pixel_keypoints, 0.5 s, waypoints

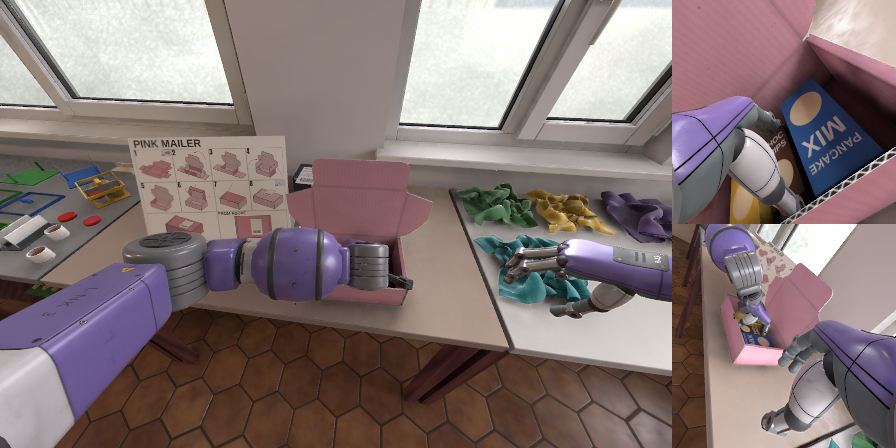R 321 109 359, -19 58 79, -70 -65 31, 60, tips 15 9 125, 24 85 125, 6 85 125, -10 40 66. L 40 122 579, -18 66 73, -10 73 -68, 91, tips 15 7 124, 24 -102 126, 6 -96 126, -10 -43 56. Base. Head 6 43. Camera 1306, 0 -73 -68

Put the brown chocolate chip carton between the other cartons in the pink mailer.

R787547500725630498673571502t500500500i500500500m500500500r500500500 L527528502513601496516542505t500503500i500499500m500496500r500500500 B500500500 E500500
